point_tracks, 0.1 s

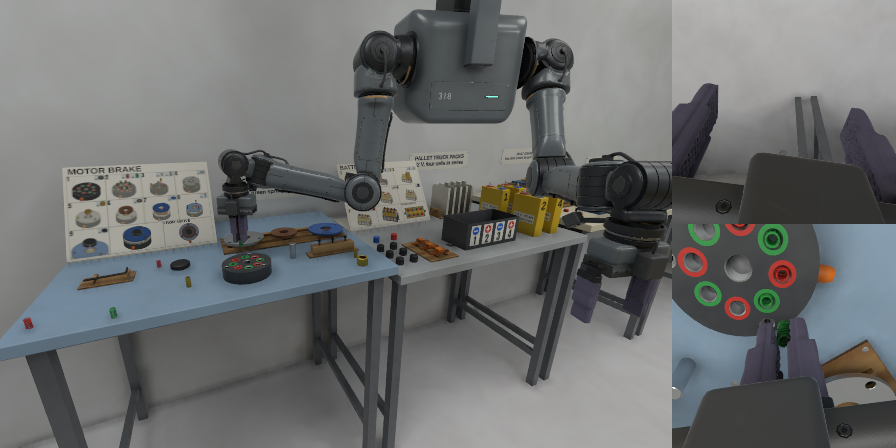R -272 38 892, -1 95 31, -100 -3 6, 11. L 453 142 522, 0 95 31, -99 5 -16, 94. Base. Camera 1238, 0 -95 -31
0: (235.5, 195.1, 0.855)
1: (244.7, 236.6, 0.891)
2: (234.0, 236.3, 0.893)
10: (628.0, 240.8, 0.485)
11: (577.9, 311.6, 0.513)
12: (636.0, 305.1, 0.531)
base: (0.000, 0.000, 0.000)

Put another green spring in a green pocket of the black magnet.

0: (247.9, 198.4, 0.835)
1: (256.2, 240.7, 0.871)
2: (246.7, 240.4, 0.873)
10: (628.0, 240.8, 0.485)
11: (577.7, 311.5, 0.513)
12: (635.9, 305.1, 0.531)
